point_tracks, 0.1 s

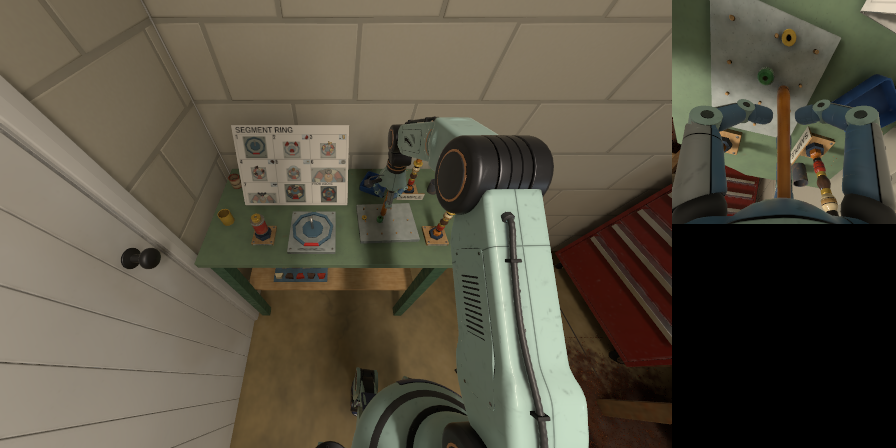R 185 -87 812, 0 57 82, 16 -81 56, 28, tips 0 -22 132, 19 11 132, -19 11 132. Base. Camera 713, 0 -58 -82
0: (392.9, 174.0, 0.713)
1: (385.8, 203.9, 0.798)
2: (386.1, 194.0, 0.825)
3: (0.000, -0.022, 0.132)
4: (0.019, 0.011, 0.132)
5: (-0.019, 0.011, 0.132)
base: (0.000, 0.000, 0.000)

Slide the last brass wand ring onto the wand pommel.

0: (393.3, 172.5, 0.708)
1: (386.1, 202.7, 0.793)
2: (386.5, 192.7, 0.820)
4: (0.019, 0.011, 0.133)
